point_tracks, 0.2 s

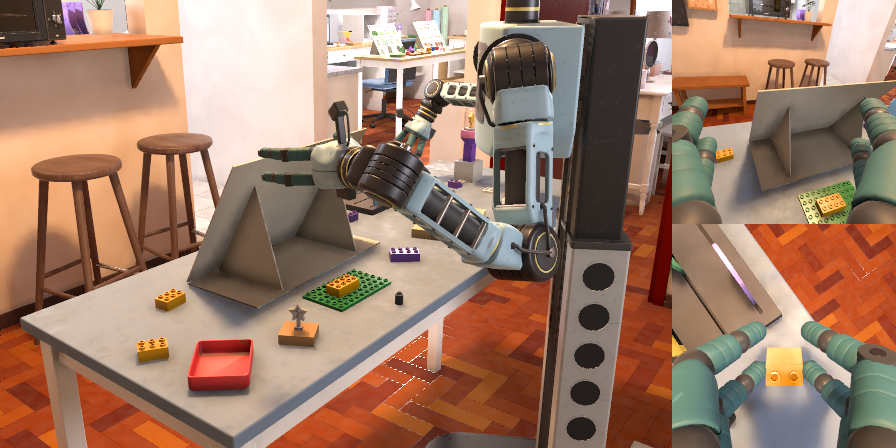R 197 -199 2010, -49 86 15, -29 -32 90, 26, tips 19 -21 131, 19 21 131, -19 22 131, -19 -22 131. L -47 -105 1038, -53 -20 82, 84 -25 48, 112, tips 19 66 131, 19 -66 131, -19 -66 131, -19 66 131. Base. Camera 1353, -1 -94 -33
0: (420.7, 122.0, 1.992)
1: (403.2, 158.8, 1.989)
2: (397.5, 155.3, 2.030)
3: (0.019, -0.021, 0.131)
4: (0.019, 0.021, 0.131)
5: (-0.019, 0.022, 0.131)
6: (-0.019, -0.022, 0.131)
10: (346.9, 165.2, 0.940)
11: (339.9, 147.0, 1.070)
12: (267.1, 164.2, 1.006)
13: (0.019, 0.066, 0.131)
14: (0.019, -0.066, 0.131)
15: (-0.019, -0.066, 0.131)
16: (-0.019, 0.066, 0.131)
base: (0.000, 0.000, 0.000)

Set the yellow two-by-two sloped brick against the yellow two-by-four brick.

0: (425.6, 107.1, 1.950)
1: (403.1, 141.8, 1.942)
2: (397.9, 138.6, 1.984)
4: (0.019, 0.021, 0.130)
5: (-0.019, 0.016, 0.130)
6: (-0.019, -0.016, 0.129)
10: (347.1, 165.2, 0.939)
11: (340.0, 146.9, 1.070)
12: (267.2, 164.3, 1.006)
